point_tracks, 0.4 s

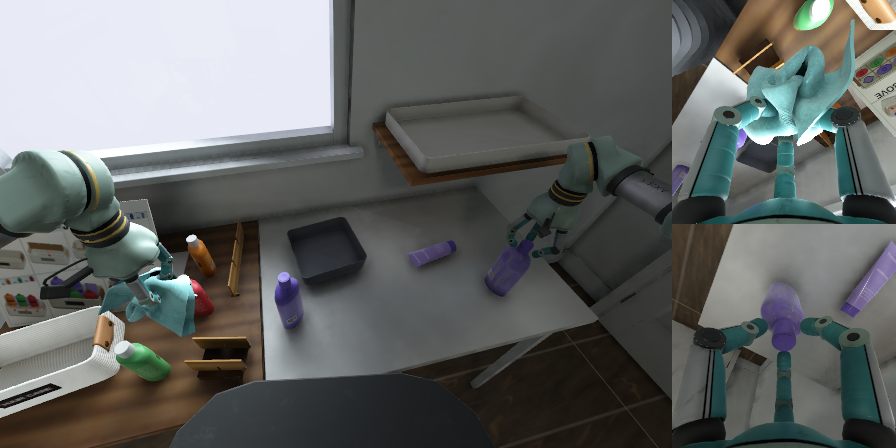R 473 49 682, 0 70 72, -32 -68 66, 42, tips 0 -29 147, 25 14 147, -25 15 147. L -327 117 503, 0 70 72, -100 -3 3, 11, tips 0 16 145, 14 -5 144, -9 -2 146. Base. Head -3 46. Camera 724, 0 -70 -72
0: (554.4, 206.8, 0.596)
1: (536.8, 252.2, 0.661)
2: (517.1, 233.9, 0.702)
3: (0.000, -0.029, 0.147)
4: (0.025, 0.014, 0.147)
5: (-0.025, 0.015, 0.147)
10: (118.5, 245.1, 0.417)
11: (147.1, 286.9, 0.503)
12: (163.7, 287.5, 0.502)
13: (0.000, 0.016, 0.145)
14: (0.014, -0.005, 0.144)
15: (-0.009, -0.002, 0.146)
base: (0.000, 0.000, 0.000)
head: (-0.050, 0.798)

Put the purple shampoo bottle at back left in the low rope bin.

0: (552.2, 210.5, 0.603)
1: (534.8, 254.9, 0.669)
2: (515.6, 236.6, 0.709)
3: (0.000, -0.030, 0.147)
4: (0.025, 0.015, 0.147)
10: (118.3, 245.2, 0.417)
11: (145.4, 286.9, 0.503)
12: (165.0, 287.7, 0.502)
13: (0.000, -0.006, 0.131)
14: (-0.014, 0.008, 0.123)
15: (0.023, 0.013, 0.119)
head: (-0.048, 0.797)
